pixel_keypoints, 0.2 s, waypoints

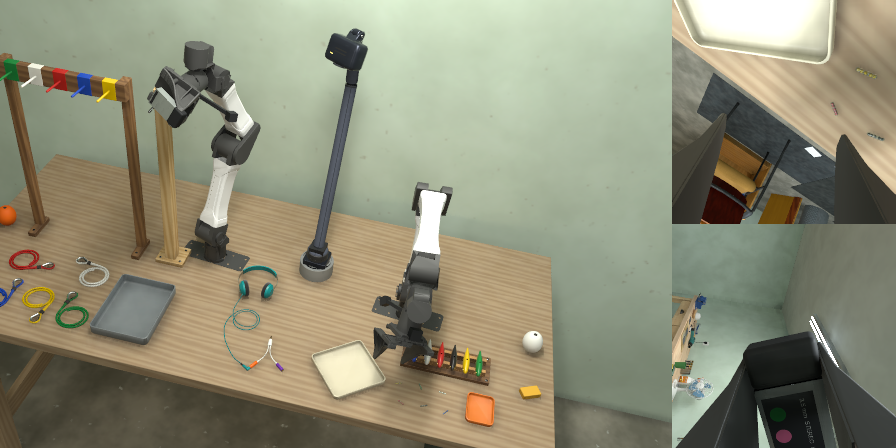R -353 -240 1633, -26 46 -85, 53 -67 -52, 43. L 133 331 1828, -30 94 18, 91 22 35, 75. Camera 1502, 9 -77 -63

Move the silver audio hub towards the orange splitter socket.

R369327503347375506356349508 L567631500
